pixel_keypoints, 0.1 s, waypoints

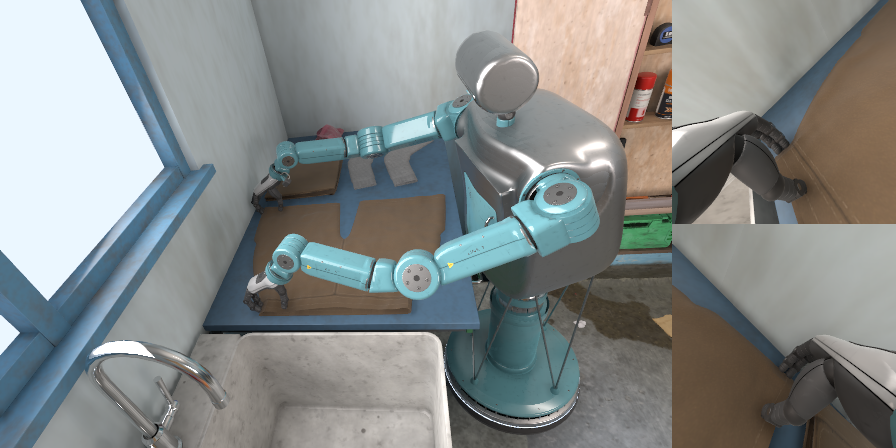R -231 -52 1396, 16 78 61, -99 9 14, 52, tips 15 13 124, 21 79 125, 4 79 125. L -170 212 1040, 16 78 61, 98 -4 -20, 52, tips 15 -13 124, 21 -79 125, 4 -80 125. Base. Camera 1634, -17 -78 -61

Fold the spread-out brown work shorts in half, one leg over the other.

R425435501441476503427478500t501506500i500493500m500493500 L422572502444620504426620500t500495500i500507500m500507500
